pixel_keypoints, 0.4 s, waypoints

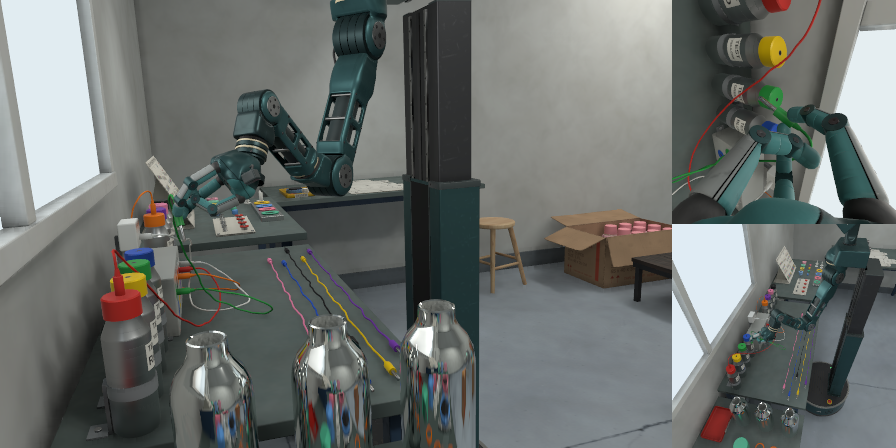R -265 -16 951, -73 64 -23, -67 -73 12, 22, tips 0 30 107, 12 7 151, -12 7 152. Base. Camera 447, -5 -98 -20

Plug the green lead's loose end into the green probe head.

R368436478313500497304481484t500500500i486493492m515492491 B500500500
